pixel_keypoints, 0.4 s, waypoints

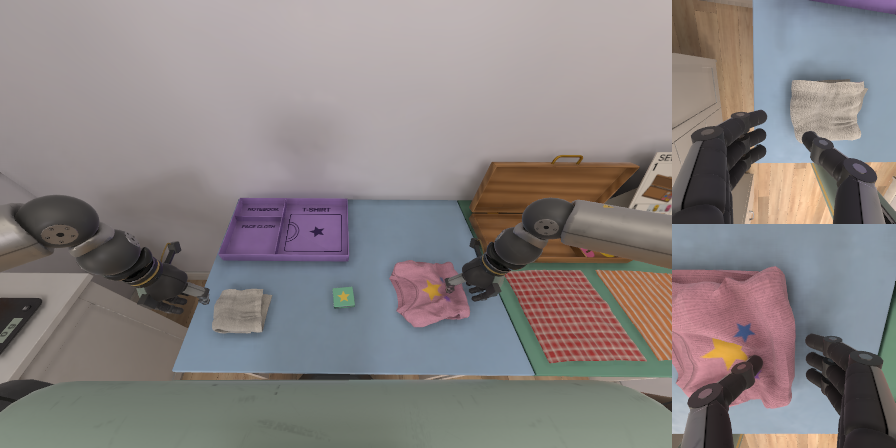R 361 188 642, -4 61 79, 100 4 3, 49, tips 0 -34 145, 23 33 146, 0 33 146, -23 33 146. L -359 190 559, 9 62 78, 100 -5 -7, 41, tips 0 30 145, 23 -28 147, 0 -28 146, -23 -28 146. Base. Head 0 52. Camera 1442, 0 -62 -79

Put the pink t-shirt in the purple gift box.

R644573527611599524631601523t500500500i500500500m500500500r500500500 L322582500367612500346613499t500500500i500500500m500500500r500500500 B500500500
